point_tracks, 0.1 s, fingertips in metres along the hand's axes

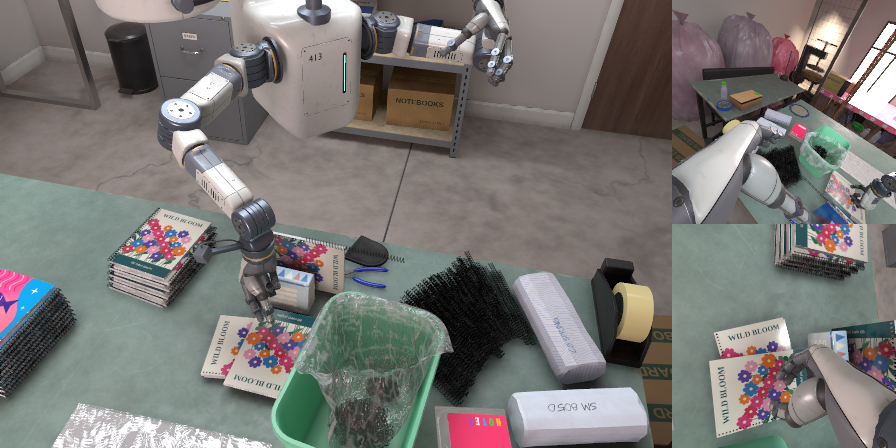R -137 179 1110, 33 93 14, -41 0 91, 28, tips 15 26 125, 23 68 126, 7 68 125, -10 40 66, -22 39 60. L 256 -315 1097, -62 78 2, -65 -53 54, 96, tips 15 12 123, 21 -106 124, 4 -106 125, -13 -107 122, -28 -104 102. Camera 977, 0 -75 -66
0: (243.9, 257.7, 1.093)
1: (268.9, 315.9, 1.089)
2: (261.6, 312.5, 1.132)
3 thumb: (0.015, 0.026, 0.125)
4 index: (0.023, 0.068, 0.126)
5 middle: (0.007, 0.068, 0.125)
6 ring: (-0.010, 0.040, 0.066)
7 little: (-0.022, 0.039, 0.060)
10: (505.7, 12.2, 1.095)
11: (444.4, 50.2, 1.129)
12: (491.0, 72.5, 1.066)
13 thumb: (0.015, 0.012, 0.123)
14 index: (0.021, -0.106, 0.124)
15 middle: (0.004, -0.106, 0.125)
16 ring: (-0.013, -0.107, 0.122)
17 little: (-0.028, -0.104, 0.102)

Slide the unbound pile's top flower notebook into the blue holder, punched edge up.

0: (253.9, 253.0, 1.096)
1: (272.3, 313.7, 1.086)
2: (267.8, 309.4, 1.131)
5 middle: (0.007, 0.069, 0.125)
7 little: (-0.021, 0.039, 0.060)
10: (505.7, 12.2, 1.095)
11: (444.4, 50.2, 1.129)
12: (491.1, 72.6, 1.066)
